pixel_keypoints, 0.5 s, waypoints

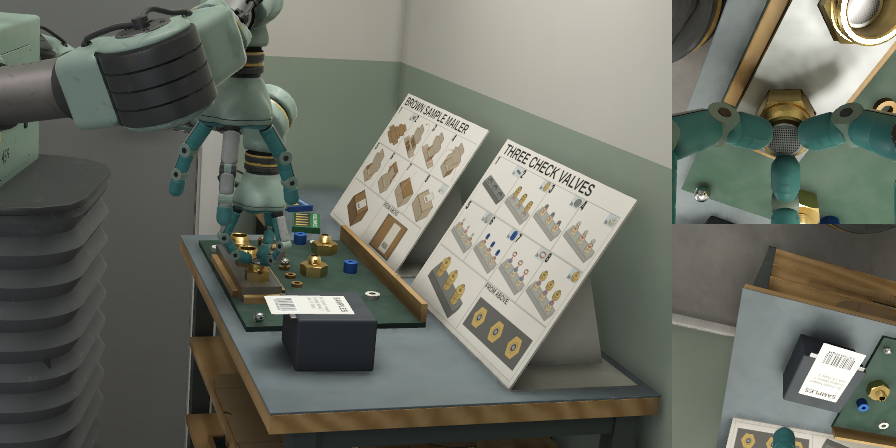R -127 -32 1351, -8 97 25, 0 -25 97, 142, tips 0 -82 147, 71 41 147, -71 41 147. L -124 62 1774, -7 97 25, 27 -22 94, 18, tips 0 18 132, 15 -8 132, -15 -8 132. Base. Camera 572, 7 -97 -25

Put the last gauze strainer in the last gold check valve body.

R400312500389483500401437500 L428436498428541501418552496t500504500i505497500m496497500 B500500500
